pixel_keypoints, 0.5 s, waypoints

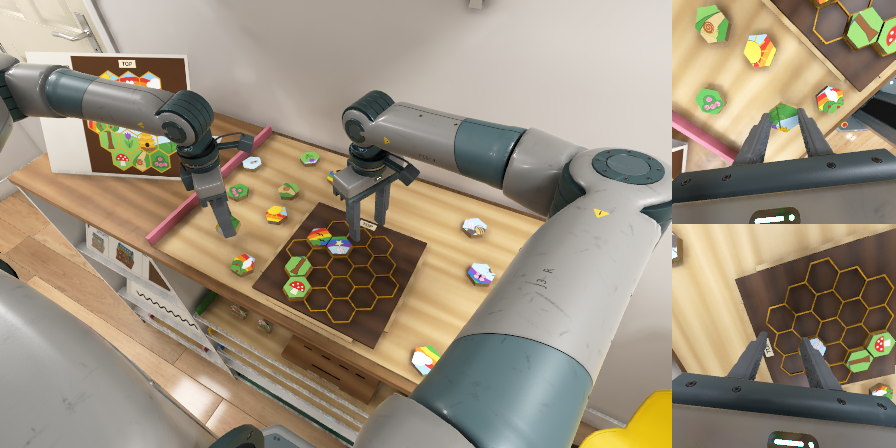R 65 5 798, 4 65 76, -80 47 -36, 56. L -233 -3 823, 4 65 76, 34 71 -62, 45. Base. Camera 674, -4 -65 -76

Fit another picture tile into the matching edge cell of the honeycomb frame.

R630440481628488487608521478 L440477422439549440460526422 B500500500
